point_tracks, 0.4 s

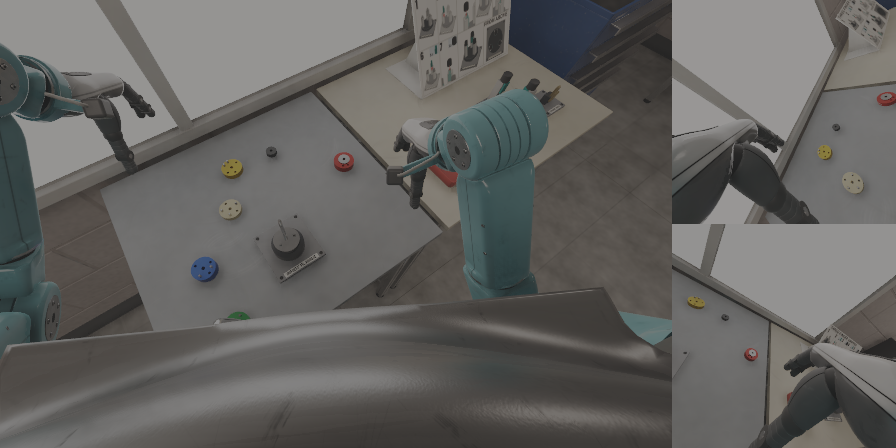R 123 -89 495, 0 45 90, -9 -89 44, 96, tips 15 -12 123, 21 106 124, 4 106 125. L -318 -140 464, 0 44 90, 9 89 -44, 96, tips 15 12 123, 21 -106 124, 4 -106 125. Base. Camera 1478, 0 -44 -90
0: (426.4, 117.3, 0.388)
1: (413.8, 200.3, 0.469)
2: (400.0, 145.3, 0.521)
3: (0.015, -0.012, 0.123)
4: (0.021, 0.106, 0.124)
5: (0.004, 0.106, 0.125)
10: (77.4, 66.6, 0.356)
11: (129.1, 165.0, 0.438)
12: (144.2, 110.1, 0.489)
13: (0.015, 0.012, 0.123)
14: (0.021, -0.106, 0.124)
15: (0.004, -0.106, 0.125)
base: (0.000, 0.000, 0.000)

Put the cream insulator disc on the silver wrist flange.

0: (418.4, 138.7, 0.424)
1: (408.1, 212.2, 0.506)
2: (395.7, 159.7, 0.557)
10: (101.4, 94.5, 0.393)
11: (145.0, 180.4, 0.475)
12: (157.6, 127.9, 0.526)
